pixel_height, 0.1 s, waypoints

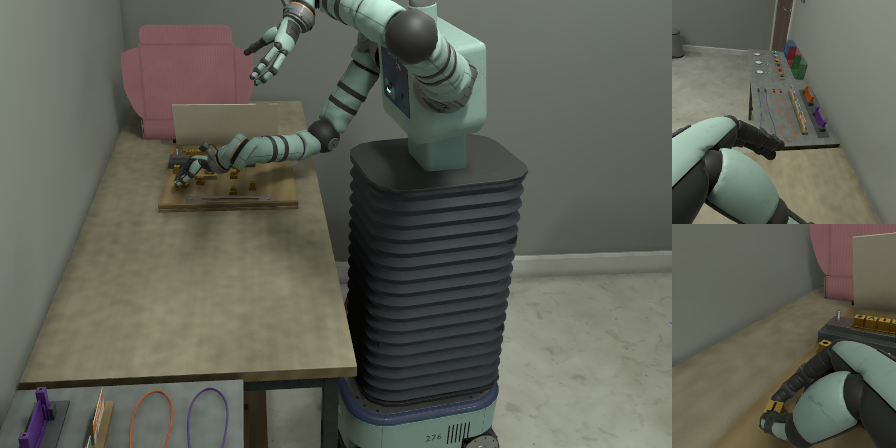R -389 819 1804, -72 64 -27, -36 0 93, 1, tips 13 30 104, 13 51 105, 6 37 60. L -151 402 1439, -78 63 -4, -24 -24 94, 81, tips 13 10 103, 18 -89 104, 3 -89 105. Base. Camera 860, 1 46 89, 100 -2 0

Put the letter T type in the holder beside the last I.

R179156104500500499499t501510497i501490497m500500497 L251063458500500500500 B500500500
